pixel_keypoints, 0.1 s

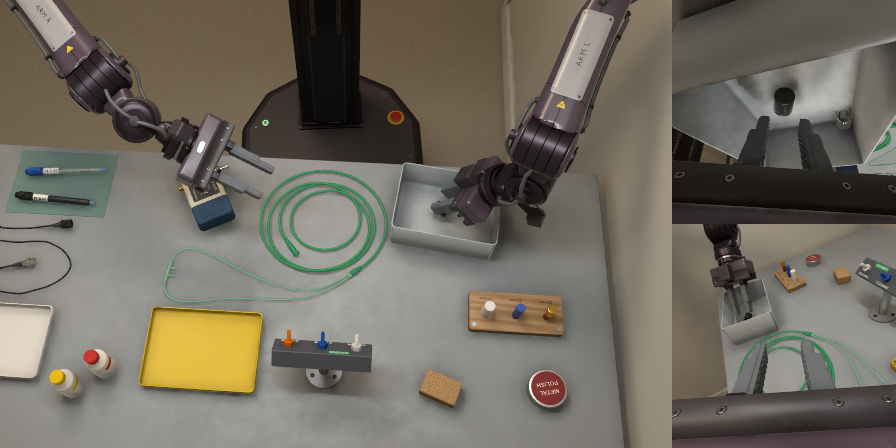R -120 -69 1112, 87 43 24, -38 90 -22, 34. L 190 -43 1231, -51 13 85, -52 74 -42, 29. Camera 1950, -2 -42 -91

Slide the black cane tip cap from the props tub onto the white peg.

R355383500431411500417456500 L651451513599484512612453512
